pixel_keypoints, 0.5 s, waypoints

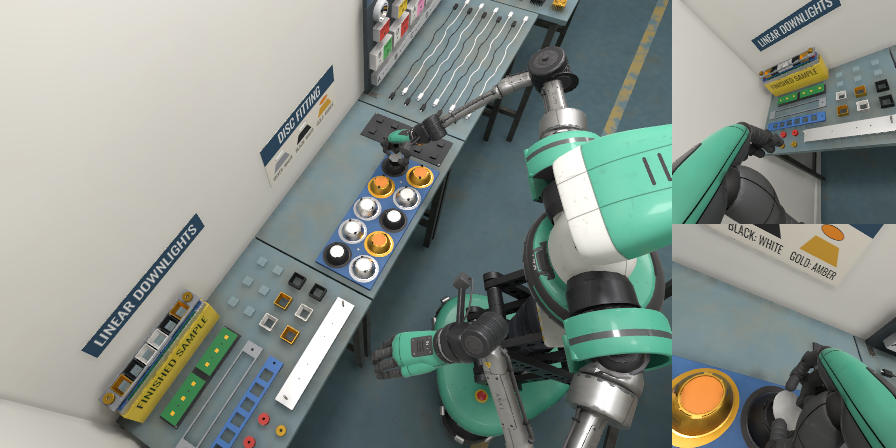R 192 -214 1560, -6 62 79, -71 -58 40, 20, tips 16 22 107, 17 69 108, 7 44 71, -10 41 63, -22 39 57. L 142 258 917, 7 49 87, 100 -2 -7, 96, tips 15 12 123, 21 -106 124, 4 -106 125, -13 -107 122, -28 -104 102. Base. Camera 1318, -7 -49 -87

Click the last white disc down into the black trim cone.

R559366500562405507555398505t500501499i500497499m500500501r500499501l500500500 L576669500601695500542695500 B500500500
